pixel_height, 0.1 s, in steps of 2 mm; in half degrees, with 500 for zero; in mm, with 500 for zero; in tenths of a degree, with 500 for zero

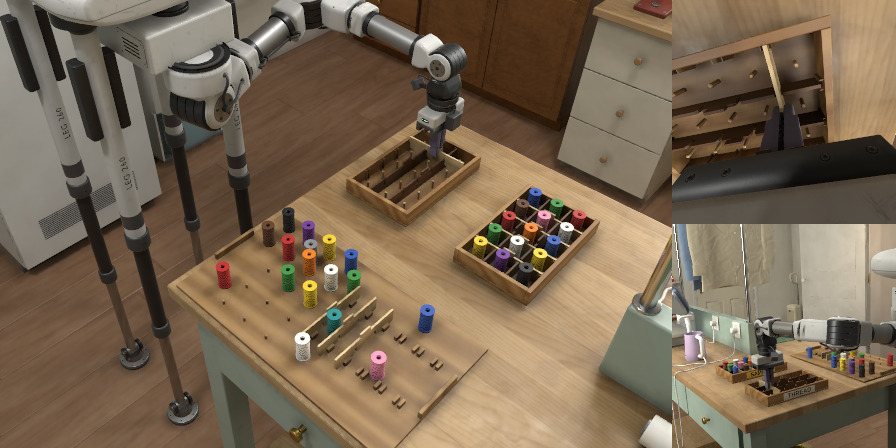R 238 927 1237, 1 100 -1, 68 0 73, 3. Base. Camera 1874, 1 69 73, 100 -1 0

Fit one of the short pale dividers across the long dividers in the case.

R435151470501500501497 B500500500
